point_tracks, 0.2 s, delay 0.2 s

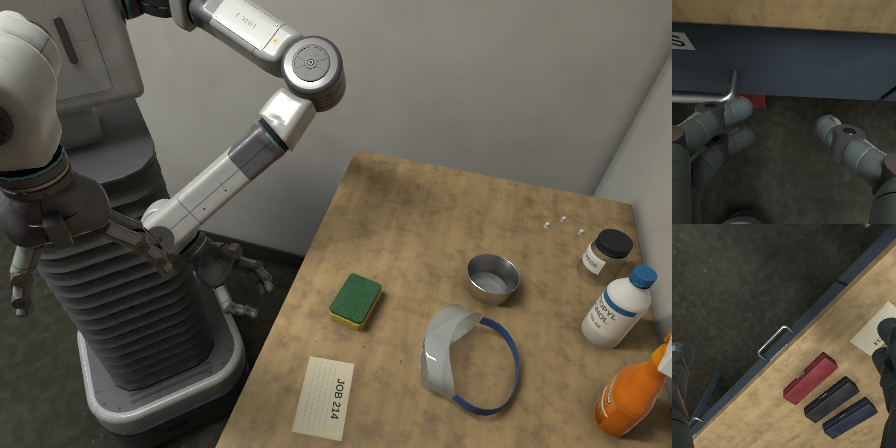R -272 64 535, -1 70 71, 89 -32 33, 126, tips 0 -75 146, 12 74 147, -12 74 147. L -156 151 944, 66 65 37, -30 68 -67, 44, tips 0 31 145, 12 -30 147, -12 -30 147. Camera 890, 2 -70 -71
0: (51.6, 202.6, 0.449)
1: (24.3, 304.2, 0.510)
2: (160.4, 257.5, 0.559)
3: (0.000, -0.075, 0.146)
4: (0.012, 0.074, 0.147)
5: (-0.012, 0.074, 0.147)
10: (211.6, 260.9, 0.899)
11: (250.3, 311.1, 0.922)
12: (263.3, 285.9, 0.965)
13: (0.000, 0.031, 0.145)
14: (0.012, -0.030, 0.147)
15: (-0.012, -0.030, 0.147)

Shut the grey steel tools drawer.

0: (52.2, 202.5, 0.449)
1: (24.8, 304.1, 0.510)
2: (160.9, 257.5, 0.559)
10: (198.0, 236.4, 0.857)
11: (238.5, 290.8, 0.878)
12: (253.8, 263.1, 0.924)
13: (0.000, 0.034, 0.145)
14: (0.012, -0.033, 0.147)
15: (-0.012, -0.033, 0.147)
